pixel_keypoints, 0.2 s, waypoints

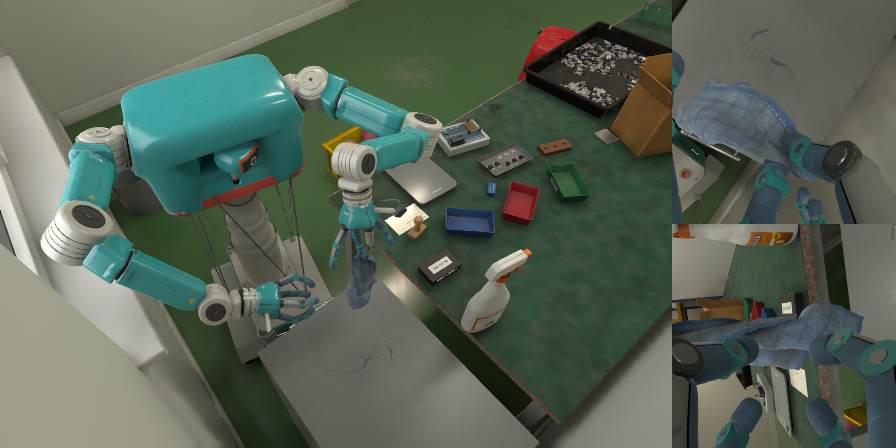R -61 170 985, 92 0 38, -38 -7 92, 44, tips 0 -29 123, 28 0 123, 0 29 123, -28 0 123. L 58 63 947, 10 88 47, 50 36 -79, 0, tips 0 9 125, 75 0 122, 0 -3 127, -75 0 122. Camera 1756, -5 -62 -79

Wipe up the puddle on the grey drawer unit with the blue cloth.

R421613500478614497469603503i500500500m500500500r500500500 L521468500t500468474i501500500m500546455r500500500
